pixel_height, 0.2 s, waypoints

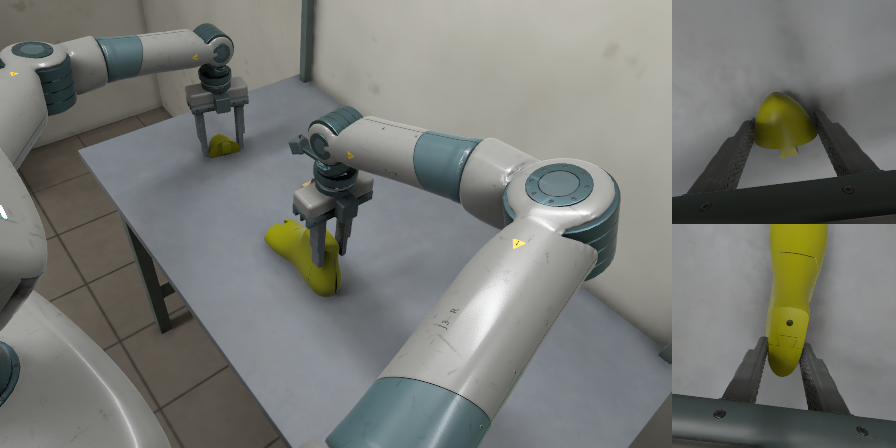R 43 701 587, 2 100 -1, 80 0 60, 39. L -213 784 978, 0 100 -1, 89 0 45, 75. Base. Camera 803, 6 73 68, 100 -8 0

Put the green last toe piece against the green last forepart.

R328249109500500500521 L226142048500498500490 B500500500
